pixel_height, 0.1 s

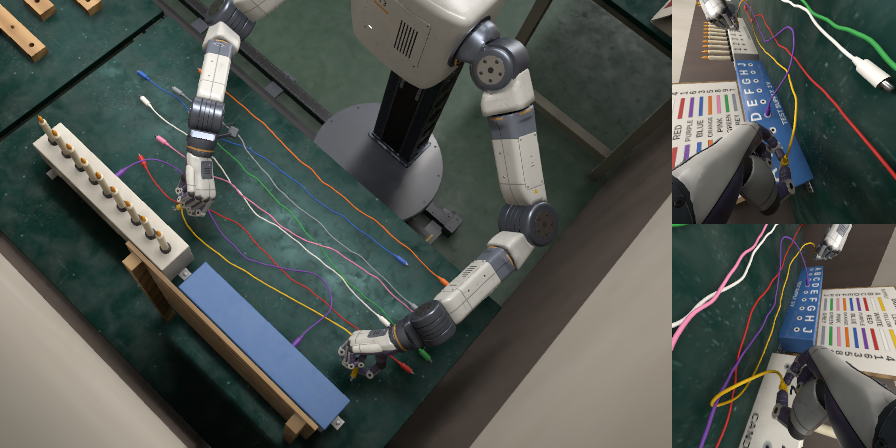R -227 1423 565, -62 69 -38, 52 0 -85, 2, tips 18 35 106, 18 57 108, 7 46 62, -10 43 56, -22 42 51. L 165 1425 196, -27 68 -69, 89 -11 -45, 1, tips 18 -36 106, 19 -58 108, 7 -45 63, -11 -43 56, -22 -42 51. Base. Camera 1490, 8 93 35, 100 -9 0

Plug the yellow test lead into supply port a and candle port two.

R180216059499480501499t502514492i503487492m500500500r500500501l501499501 L350378060499520499499t502485491i503514491m500500500r500500500l501501500 B500500500
